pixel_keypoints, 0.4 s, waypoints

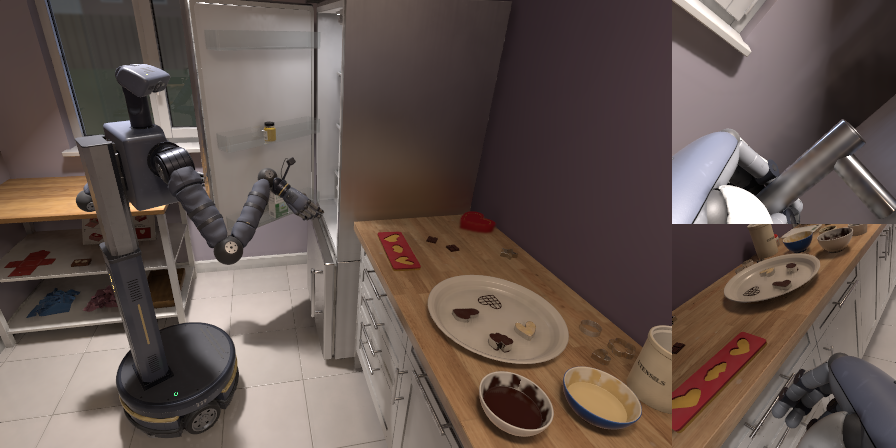R -69 -54 1459, 64 40 66, 47 48 -74, 65, tips 15 -12 123, 21 68 125, 4 67 125, -12 50 118, -25 51 106. L -621 -227 1916, 97 8 22, 16 46 -87, 0, tips 15 -42 121, 21 -48 124, 5 -41 122, -12 -46 120, -28 -58 109. Base. Camera 764, 2 -89 -45

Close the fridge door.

R459457500475469503486486497t500500500i500500500m500500500r500500500l500500500 L359434473384440469385438469t507461475i497528483m501507495r501502499l502509497 B500500500
